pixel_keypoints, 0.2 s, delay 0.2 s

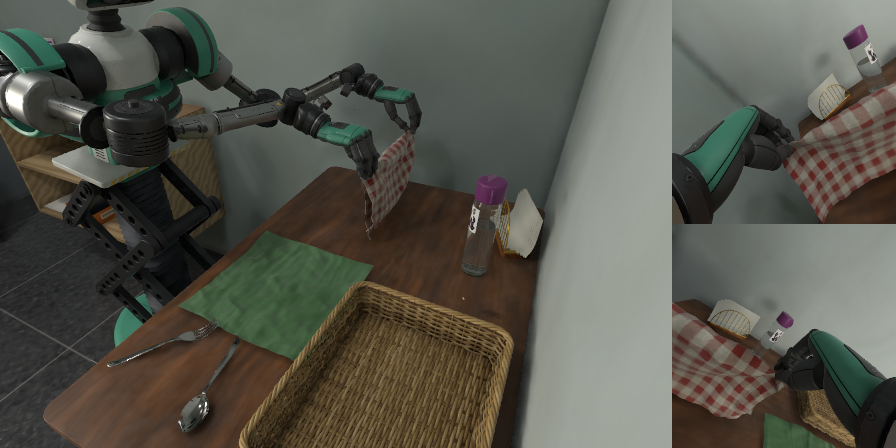R 75 -120 893, 43 85 31, 78 -18 -60, 0, tips 14 41 125, 21 50 126, 5 50 125, -12 47 122, -27 49 109. L 203 -261 1103, 43 85 31, -78 17 60, 0, tips 16 -43 123, 25 -56 126, 3 -52 126, -13 -47 121, -28 -49 109. Base. Camera 589, -2 -83 -55

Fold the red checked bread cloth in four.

R495363538514435537521433537t506539478i498479489m500490494r500500500l500501500 L543312531556374529563370530t504467482i495521491m502512494l500500500 B500500500
